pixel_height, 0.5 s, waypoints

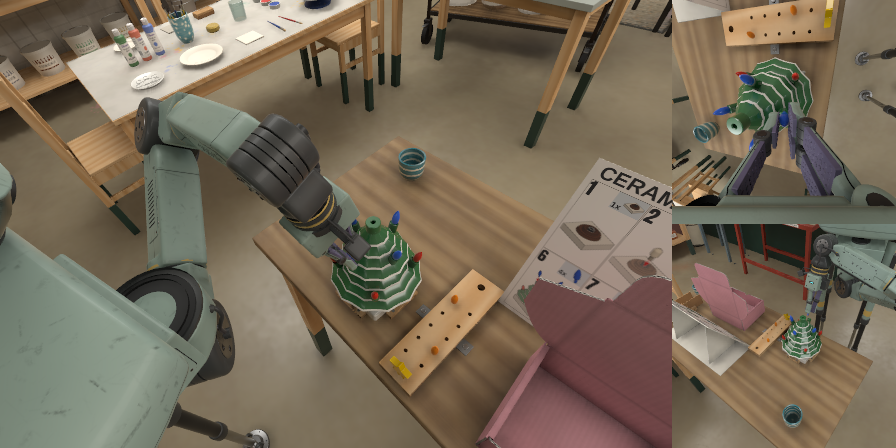R -32 456 308, 22 96 19, -72 29 -63, 11. Base. Camera 650, -9 78 62, 99 11 0

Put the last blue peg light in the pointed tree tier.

R344247190504501496498 B500500500
